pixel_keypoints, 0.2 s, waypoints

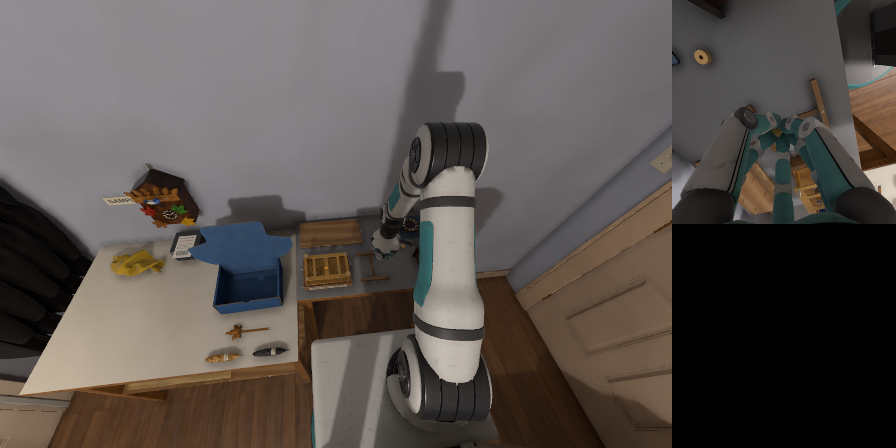R 185 123 1005, 1 62 79, -94 27 -20, 8, tips 0 -19 147, 7 -6 146, 5 6 148, -6 6 147, -18 -4 147. Base. Camera 1829, 0 -62 -78

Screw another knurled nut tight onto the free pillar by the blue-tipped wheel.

R527509479524533483523538480t500508496i490507493m491489492r509490492l513501494 B500500500
